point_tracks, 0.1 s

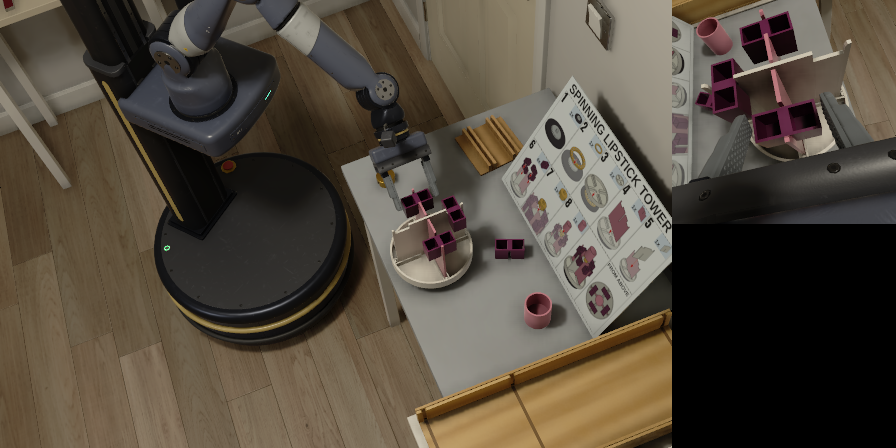R 160 -53 1777, 36 92 16, -93 37 -7, 68. Base. Camera 1636, -15 -53 -83
0: (394.5, 140.1, 1.758)
1: (435.6, 188.3, 1.780)
2: (395.0, 204.5, 1.774)
base: (0.000, 0.000, 0.000)

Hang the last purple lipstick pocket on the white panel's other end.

0: (392.9, 127.0, 1.739)
1: (434.5, 175.9, 1.760)
2: (393.4, 192.2, 1.755)
